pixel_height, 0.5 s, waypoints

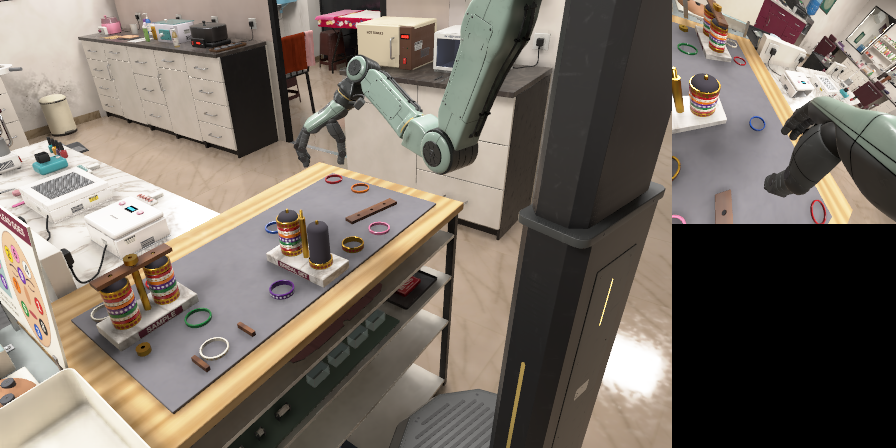R -73 529 1242, 0 100 -3, -100 0 6, 77, tips 19 8 148, 27 104 150, 5 104 150, -16 105 146. Base. Camera 723, -4 51 86, 100 7 0

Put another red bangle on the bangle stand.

R328162108502559501501t500499500i500500500m500500500r500500500 B500500500
